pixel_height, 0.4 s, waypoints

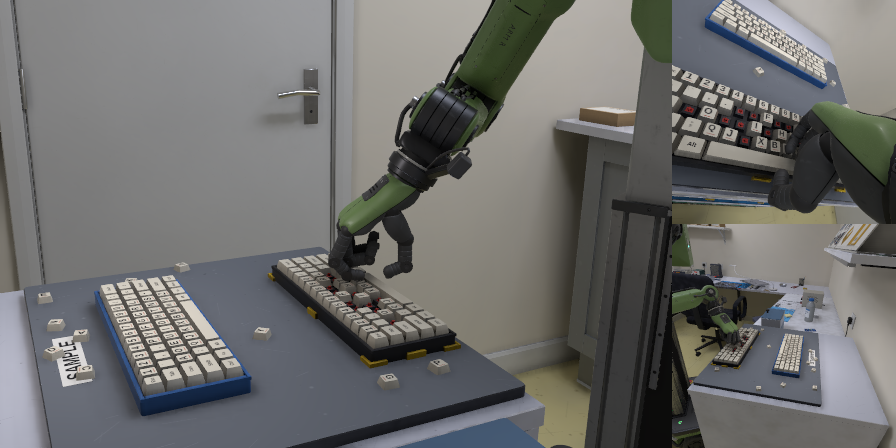R 52 328 878, 10 99 5, -99 10 -9, 12, tips 17 27 107, 17 65 107, 6 43 74, -10 40 66. Base. Camera 364, 0 28 96, 100 -1 0

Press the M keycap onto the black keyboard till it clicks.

R374279038502503498503t500500500i498506506m500500500r500500499 B500500499
